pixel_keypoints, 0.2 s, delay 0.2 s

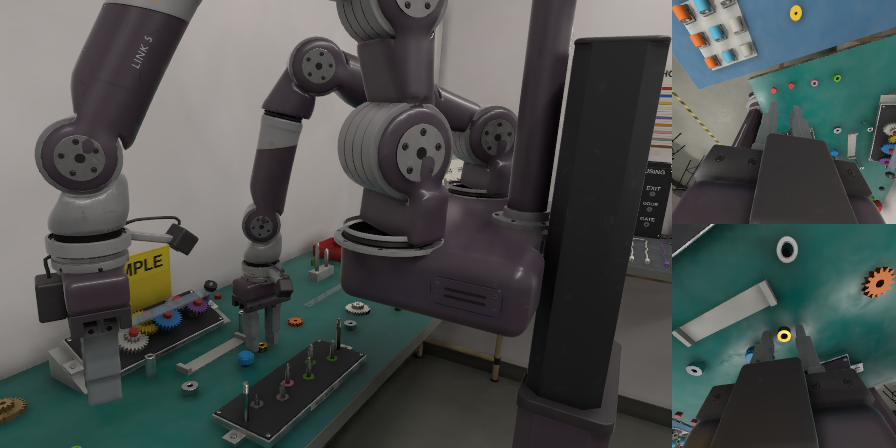R -136 213 894, -3 97 24, 72 -15 68, 33. L -229 155 477, -3 97 24, -53 -23 82, 20. Base. Camera 450, 4 -97 -24

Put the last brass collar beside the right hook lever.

R425585502414683502437670502 L257561501265719500270749500 B500500500
